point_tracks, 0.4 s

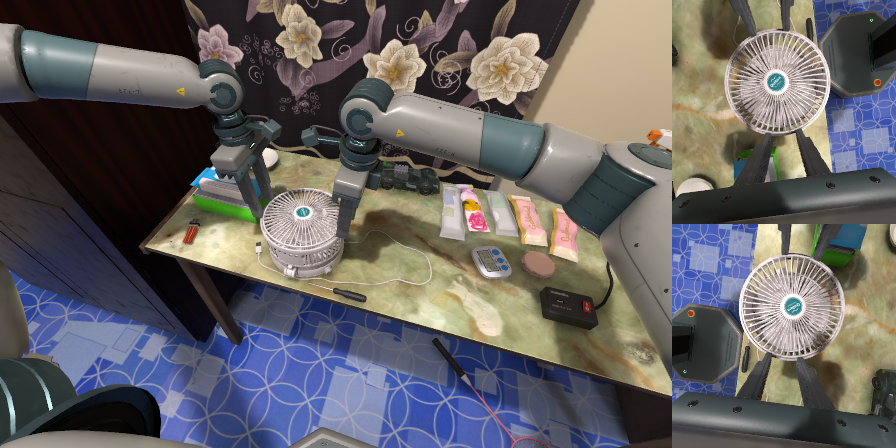R 21 -2 654, -10 64 76, 29 -71 64, 44. L -163 -45 692, 10 68 72, -29 72 -63, 43. Base. Head 17 48. Camera 609, 0 -66 -75
0: (353.2, 179.3, 0.562)
1: (340.8, 233.3, 0.633)
2: (349.1, 211.5, 0.674)
10: (244.9, 157.5, 0.605)
11: (255.3, 212.5, 0.672)
12: (267.8, 193.3, 0.712)
base: (0.000, 0.000, 0.000)
head: (0.303, 0.840)

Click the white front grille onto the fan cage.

0: (354.1, 180.6, 0.562)
1: (340.3, 233.9, 0.634)
2: (348.7, 212.1, 0.674)
10: (244.5, 158.2, 0.606)
11: (255.6, 213.2, 0.672)
12: (268.2, 194.1, 0.712)
